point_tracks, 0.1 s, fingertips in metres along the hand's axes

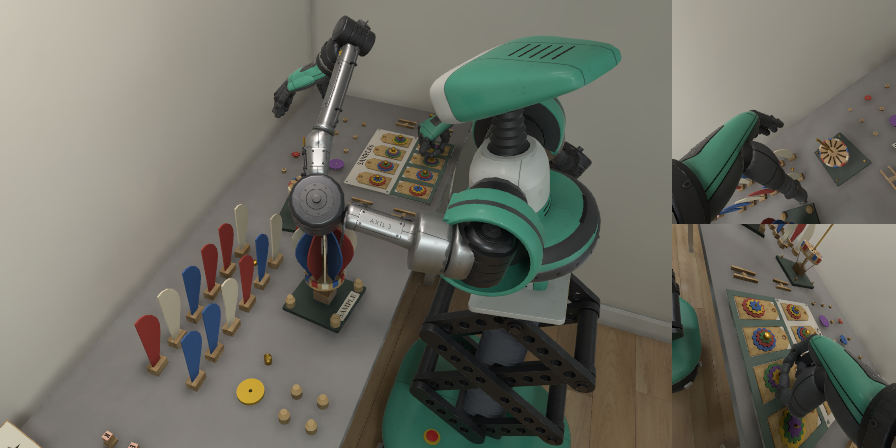R 278 -194 1622, 0 74 67, -92 26 -29, 0, tips 18 40 105, 20 50 106, 7 45 63, -10 42 57, -22 41 52. L -59 -239 1198, 0 74 67, 93 25 -27, 96, tips 15 12 123, 21 -106 124, 4 -106 125, -13 -107 122, -28 -104 102. Base. Camera 975, 0 -74 -68
0: (435.2, 121.3, 1.542)
1: (433.2, 156.0, 1.625)
2: (427.2, 157.6, 1.619)
3 thumb: (0.018, 0.040, 0.105)
4 index: (0.020, 0.050, 0.106)
5 middle: (0.007, 0.045, 0.063)
6 ring: (-0.010, 0.042, 0.057)
7 little: (-0.022, 0.041, 0.052)
10: (305.8, 60.1, 1.117)
11: (332.6, 117.5, 1.182)
12: (283.4, 106.9, 1.213)
13 thumb: (0.015, 0.012, 0.123)
14 index: (0.021, -0.106, 0.124)
15 middle: (0.004, -0.106, 0.125)
16 ring: (-0.013, -0.107, 0.122)
17 little: (-0.028, -0.104, 0.102)
base: (0.000, 0.000, 0.000)

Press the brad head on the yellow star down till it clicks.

0: (435.5, 118.1, 1.536)
1: (433.5, 153.1, 1.620)
2: (427.5, 154.6, 1.614)
3 thumb: (0.018, 0.035, 0.106)
4 index: (0.019, 0.058, 0.107)
5 middle: (0.007, 0.044, 0.069)
6 ring: (-0.009, 0.039, 0.060)
7 little: (-0.021, 0.039, 0.055)
10: (306.0, 59.7, 1.117)
11: (332.7, 117.1, 1.182)
12: (283.4, 106.6, 1.213)
